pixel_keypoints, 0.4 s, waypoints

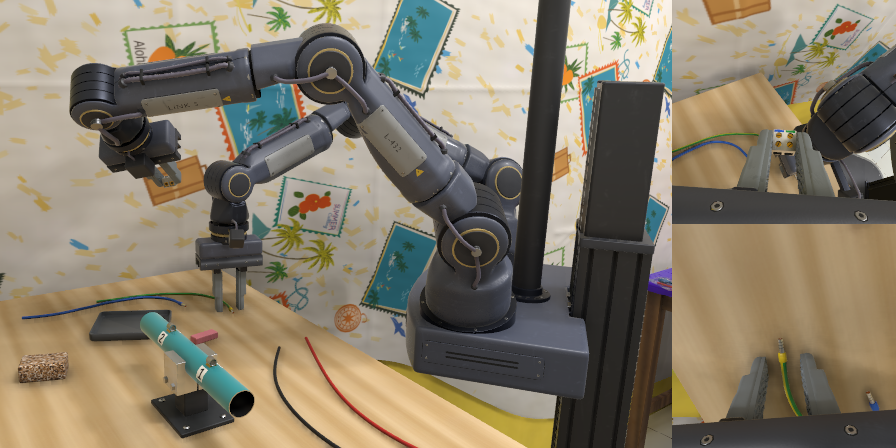R -193 143 1180, -3 97 23, -92 6 -38, 28. L -278 -78 1072, 19 41 89, 98 -17 -13, 19. Camera 432, 3 -97 -23

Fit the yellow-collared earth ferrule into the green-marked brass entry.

R393521499399615495388617504 L298371500337427501325430499
